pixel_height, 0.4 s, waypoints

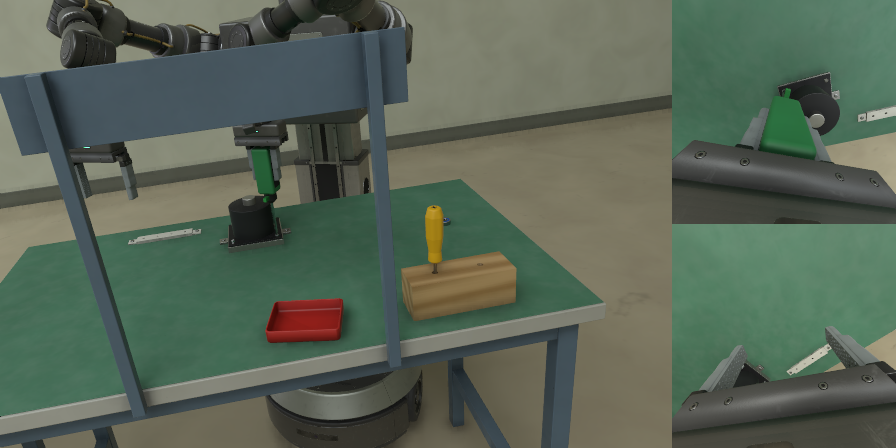R -521 373 1117, 0 100 0, -95 0 32, 110. L -199 401 1219, 0 100 -1, -95 0 32, 42. Base. Camera 575, -4 41 91, 99 10 0

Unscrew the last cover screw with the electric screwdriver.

R107192201500500500500 L266176167501500500488 B500500500
